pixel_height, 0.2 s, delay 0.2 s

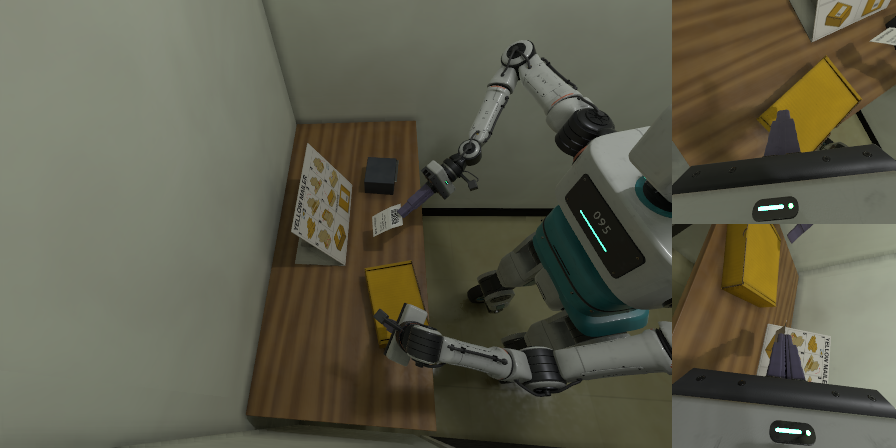R 111 885 539, -77 41 -49, -47 -88 0, 0. L 45 933 214, -21 91 36, 45 -24 86, 0. Base. Camera 1061, -9 86 50, 99 11 0

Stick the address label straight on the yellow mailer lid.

R403239175500493501499 L388323127500500500500 B500500500
